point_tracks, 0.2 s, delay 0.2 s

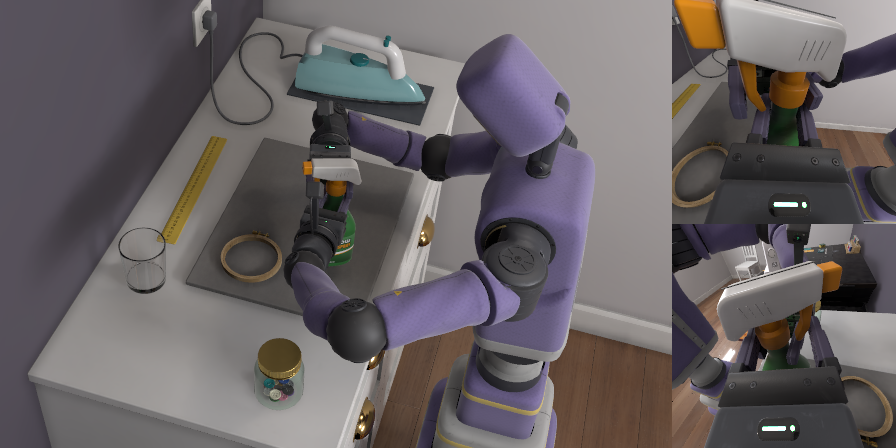R -10 -56 1634, 0 72 -69, -100 -3 -4, 53. L -1 -46 1655, 27 -67 69, 96 24 -15, 28. Camera 2181, 6 -70 -71
0: (329.1, 140.6, 1.717)
1: (351.0, 189.9, 1.636)
2: (306.7, 188.4, 1.633)
10: (313.9, 244.7, 1.573)
11: (348.3, 198.8, 1.652)
12: (320.7, 192.0, 1.659)

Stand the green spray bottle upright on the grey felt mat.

0: (328.2, 140.7, 1.718)
1: (354.6, 189.9, 1.636)
2: (301.3, 187.9, 1.633)
10: (315.1, 244.2, 1.573)
11: (342.3, 196.4, 1.654)
12: (330.6, 193.5, 1.657)
